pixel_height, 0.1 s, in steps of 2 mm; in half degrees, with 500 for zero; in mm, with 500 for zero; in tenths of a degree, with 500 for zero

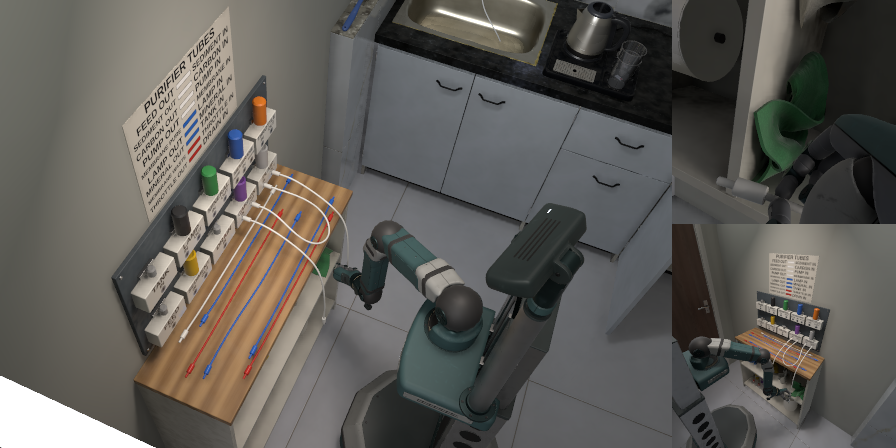R 166 2007 1296, 22 53 82, -97 8 21, 0, tips 18 37 107, 19 53 109, 6 44 74. Base. Camera 2517, 5 80 60, 100 -6 0

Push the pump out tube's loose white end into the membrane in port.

R347266255500500500501t502514491i503486490m500500497 B500500500
